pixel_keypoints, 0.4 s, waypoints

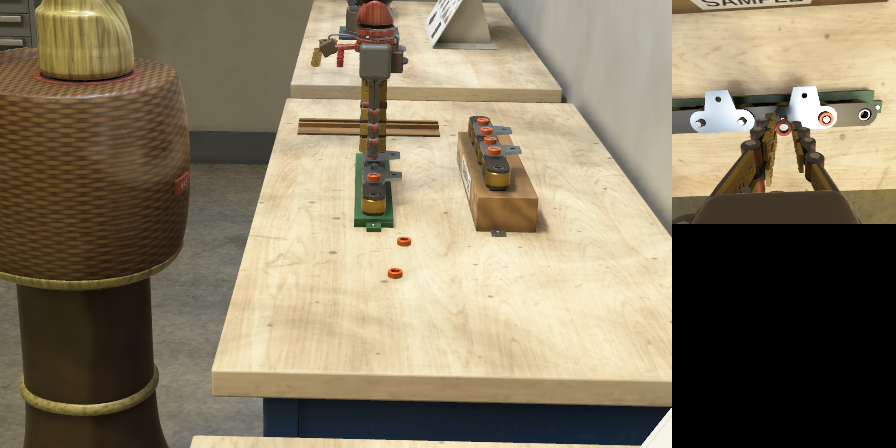R 64 -139 1936, -2 94 34, -3 34 -94, 20. Base. Camera 623, 1 -94 -34

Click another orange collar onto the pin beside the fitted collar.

R537281501536379499537387504 B500500500
